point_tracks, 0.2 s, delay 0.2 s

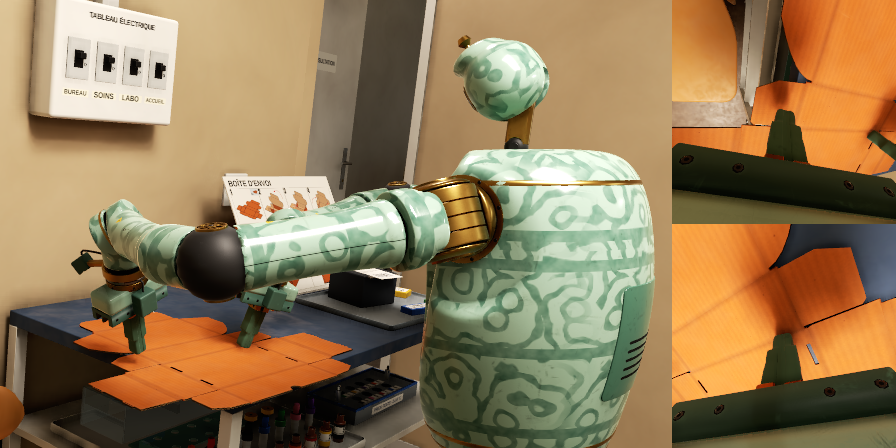R -164 209 1423, -38 92 9, 72 24 65, 0. L -319 193 1264, 0 88 47, 60 -38 71, 0. Base. Camera 1317, 12 -98 -14
0: (269.0, 278.2, 1.412)
1: (239.6, 338.1, 1.416)
2: (248.5, 339.6, 1.429)
10: (126.8, 279.9, 1.208)
11: (140.9, 340.4, 1.272)
12: (131.3, 346.4, 1.257)
base: (0.000, 0.000, 0.000)

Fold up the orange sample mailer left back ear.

0: (267.9, 282.3, 1.416)
1: (238.8, 341.9, 1.421)
2: (247.7, 343.3, 1.434)
10: (96.0, 289.5, 1.163)
11: (113.8, 350.7, 1.228)
12: (103.5, 357.4, 1.214)
